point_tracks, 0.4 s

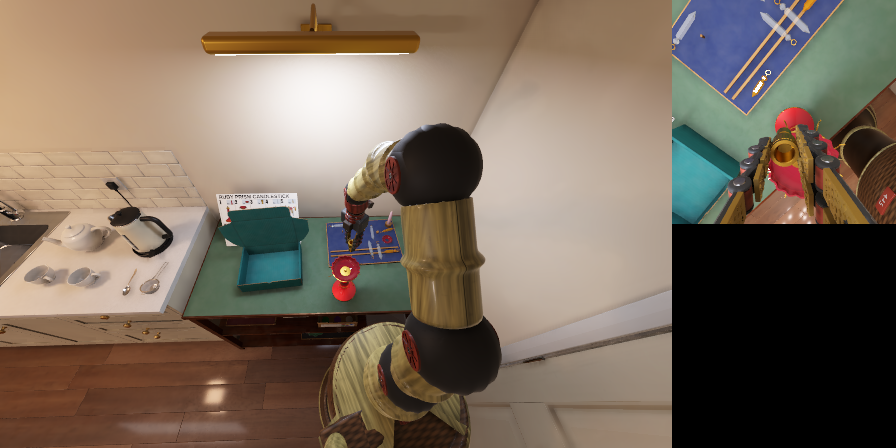R 66 74 910, 0 62 78, 74 52 -41, 27. Base. Camera 1077, 0 -63 -78
0: (353.1, 222.7, 0.816)
1: (346.7, 238.0, 0.919)
2: (355.7, 244.4, 0.900)
base: (0.000, 0.000, 0.000)

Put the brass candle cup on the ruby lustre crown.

0: (346.8, 239.7, 0.790)
1: (343.1, 256.5, 0.885)
2: (348.0, 257.7, 0.882)
